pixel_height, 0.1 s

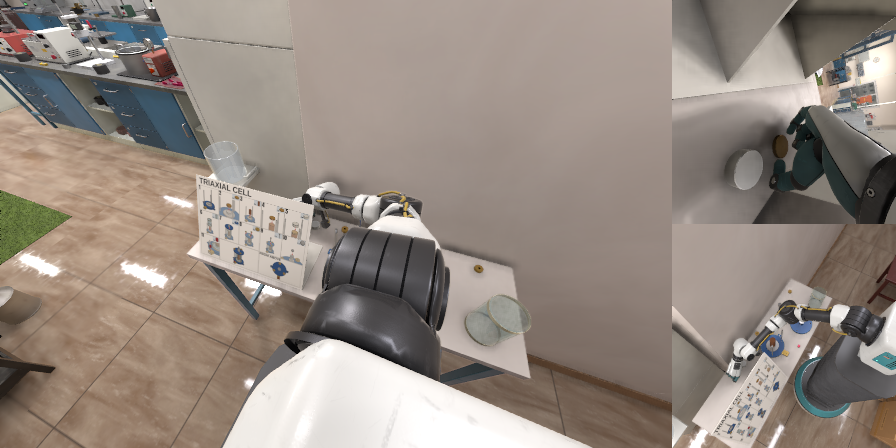R -144 710 626, -7 91 41, -98 0 -18, 28, tips 16 17 107, 16 76 108, 6 43 74, -10 40 66, -21 39 60. Base. Head -69 50. Camera 714, 0 77 64, 100 0 0

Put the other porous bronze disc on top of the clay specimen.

R300218000500499499499t500500501i500500500m500500500r500500500l500500500 B500500500 E501500
